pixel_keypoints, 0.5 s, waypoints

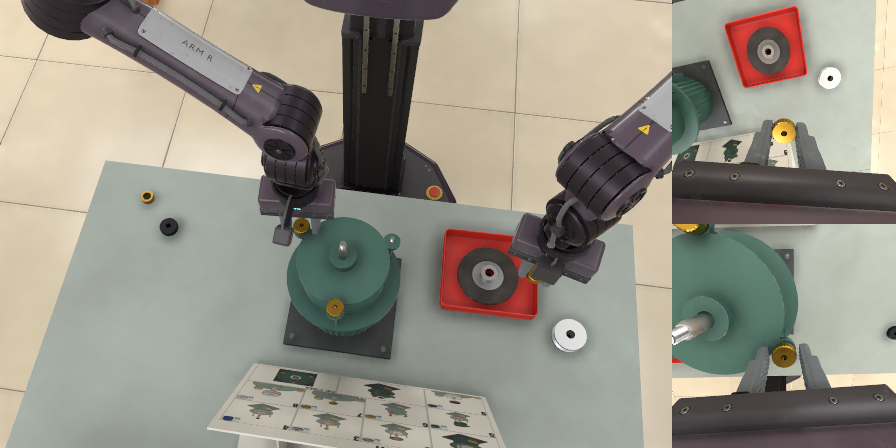R -56 1 1048, 1 43 90, -100 -7 5, 34. L 296 73 950, 2 42 91, 91 37 -19, 26. Base. Camera 1178, -2 -43 -90

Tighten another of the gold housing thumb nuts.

R460447500473480510456519489 L722524500709578501687565499 B500500500
